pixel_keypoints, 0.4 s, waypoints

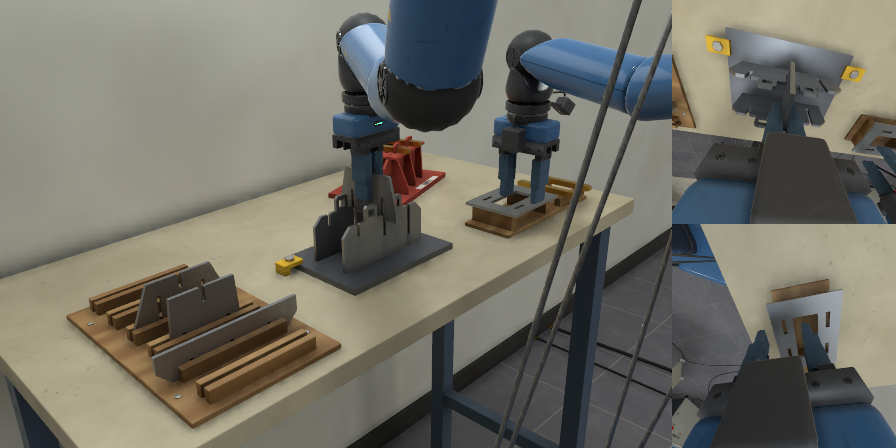R 311 -55 1102, 4 93 37, -68 -25 69, 48. L 49 -51 1010, 4 93 36, 73 -28 62, 9. Base. Camera 438, -4 -93 -37

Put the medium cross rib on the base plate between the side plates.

R688345500 L530376516536485513527490518 B500500500
